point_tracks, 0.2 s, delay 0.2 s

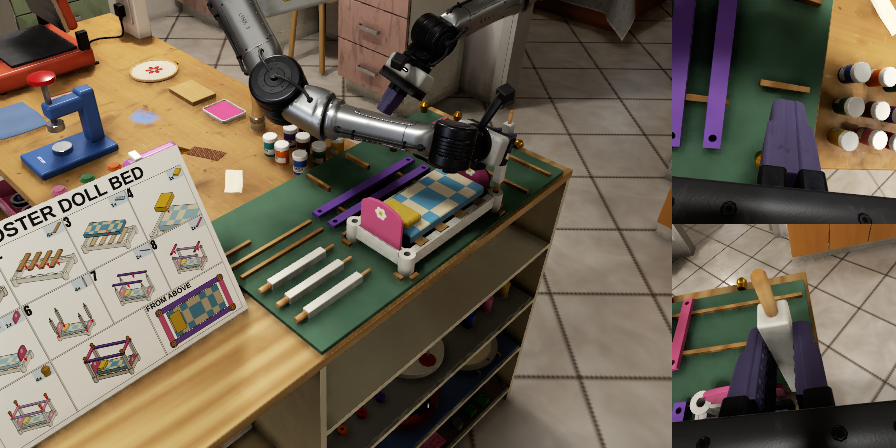R 312 -156 1214, 67 -14 73, 70 45 -56, 16. L 106 -246 1370, -55 79 27, -67 -61 42, 0. Base. Camera 817, 1 -78 -63
0: (468.1, 142.7, 1.127)
1: (493.7, 135.9, 1.224)
2: (509.8, 143.3, 1.204)
10: (418.3, 57.4, 1.337)
11: (382.0, 104.0, 1.374)
12: (388.7, 109.0, 1.365)
base: (0.000, 0.000, 0.000)

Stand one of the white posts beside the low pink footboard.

0: (467.2, 146.1, 1.131)
1: (496.2, 140.7, 1.224)
2: (505.2, 144.8, 1.213)
10: (418.4, 57.4, 1.337)
11: (382.0, 103.9, 1.374)
12: (388.7, 109.0, 1.365)
